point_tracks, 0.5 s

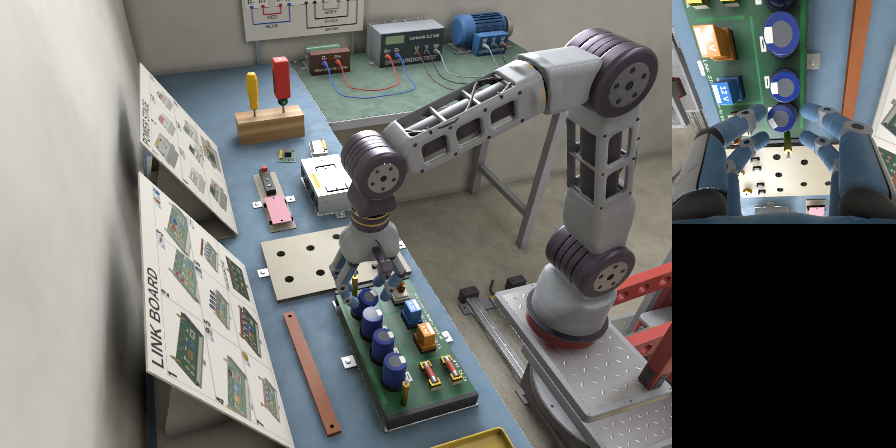R 52 113 871, 0 79 62, -96 16 -21, 37, tips 19 -27 147, 18 27 146, -18 27 147, -18 -26 147. Base. Camera 715, 0 -79 -62
0: (368.2, 235.0, 0.797)
1: (381.1, 285.6, 0.877)
2: (349.5, 292.0, 0.865)
3: (0.019, -0.027, 0.147)
4: (0.018, 0.027, 0.146)
5: (-0.018, 0.027, 0.147)
6: (-0.018, -0.026, 0.147)
base: (0.000, 0.000, 0.000)

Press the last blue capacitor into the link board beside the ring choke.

0: (368.1, 245.0, 0.809)
1: (380.6, 293.4, 0.891)
2: (349.9, 301.1, 0.876)
5: (-0.018, 0.026, 0.147)
